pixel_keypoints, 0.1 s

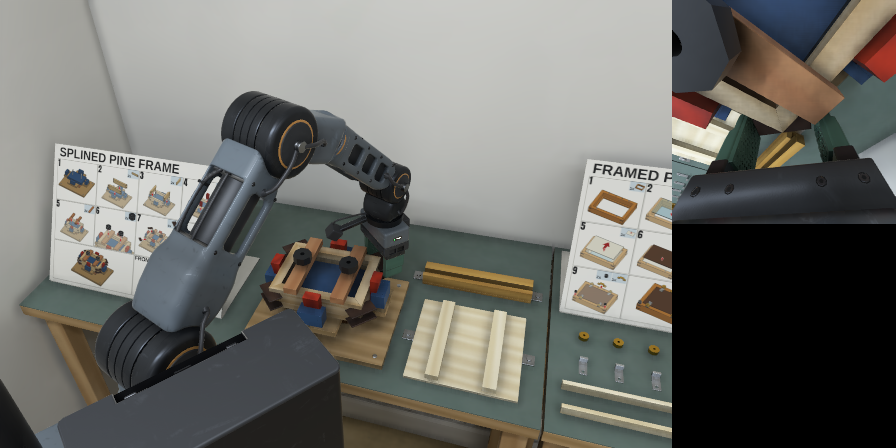R 94 69 1183, 3 79 61, -45 -53 72, 59. Base. Camera 882, -4 -79 -61

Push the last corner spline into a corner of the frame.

R549472497559564495537527500
